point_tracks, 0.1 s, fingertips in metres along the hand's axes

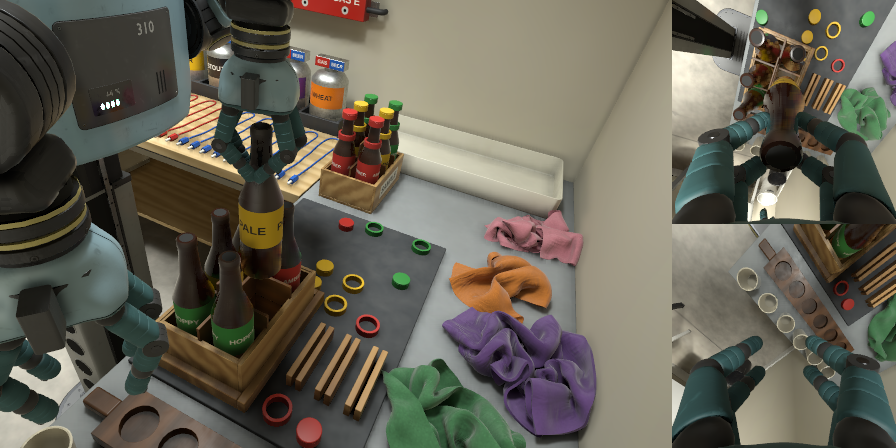R -188 114 317, -11 80 59, 90 -17 40, 43, tips 19 -29 131, 19 30 131, -19 30 131, -19 -29 131. L -95 -69 507, -12 80 59, 99 16 -1, 23, tips 19 18 130, 19 -21 131, -19 -5 127, -19 5 126. Base. Camera 608, 11 -80 -59
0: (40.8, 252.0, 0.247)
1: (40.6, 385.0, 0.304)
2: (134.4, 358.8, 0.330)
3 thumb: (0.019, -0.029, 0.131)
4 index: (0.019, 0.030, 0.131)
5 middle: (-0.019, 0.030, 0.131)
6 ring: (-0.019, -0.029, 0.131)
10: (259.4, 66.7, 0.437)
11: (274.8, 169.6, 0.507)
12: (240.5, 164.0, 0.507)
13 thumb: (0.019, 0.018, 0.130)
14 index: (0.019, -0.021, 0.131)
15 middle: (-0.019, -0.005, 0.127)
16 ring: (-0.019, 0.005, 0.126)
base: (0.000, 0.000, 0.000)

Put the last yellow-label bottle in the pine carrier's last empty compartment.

0: (40.8, 252.1, 0.247)
1: (40.7, 385.0, 0.304)
2: (134.3, 359.0, 0.330)
5 middle: (-0.019, 0.029, 0.131)
6 ring: (-0.019, -0.030, 0.131)
10: (259.6, 99.6, 0.458)
11: (268.5, 192.9, 0.528)
12: (246.9, 189.3, 0.528)
13 thumb: (0.019, 0.000, 0.122)
14 index: (0.019, 0.010, 0.117)
15 middle: (-0.019, 0.010, 0.118)
16 ring: (-0.019, -0.009, 0.117)
